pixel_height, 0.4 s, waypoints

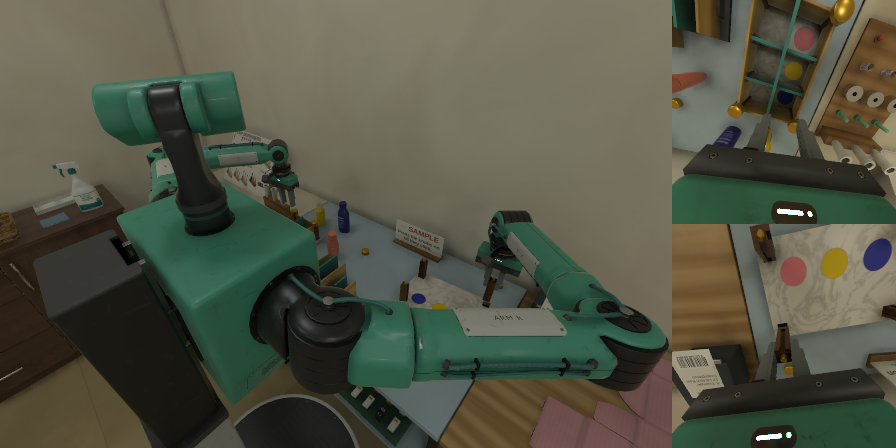R 413 665 633, 0 100 1, -78 -1 62, 19. L -223 592 1042, 2 100 2, -78 0 63, 38. Base. Camera 772, -3 56 83, 100 6 0

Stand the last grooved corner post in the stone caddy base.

R490285095500500499481 L287201180 B500500500
